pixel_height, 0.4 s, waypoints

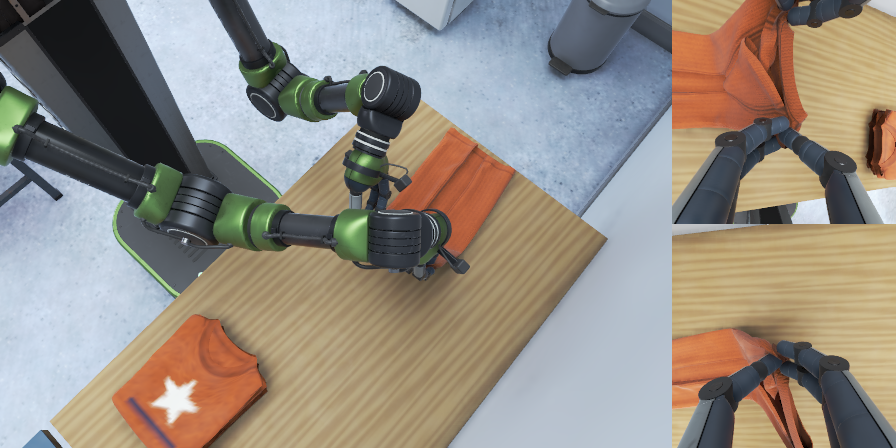R 166 926 266, 15 98 -13, -67 1 -74, 0, tips 0 -11 144, 12 1 147, -12 2 145. L 66 926 361, 9 91 -41, -66 -26 -71, 0, tips 0 3 145, 12 -3 147, -12 -8 146. Base. Camera 1102, 0 94 35, 100 -1 0

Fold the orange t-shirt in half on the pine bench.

R426263175500500500500t500530481i500473483m500477486 L369214175499500501500t500468477i500527483m500524487 B500575500
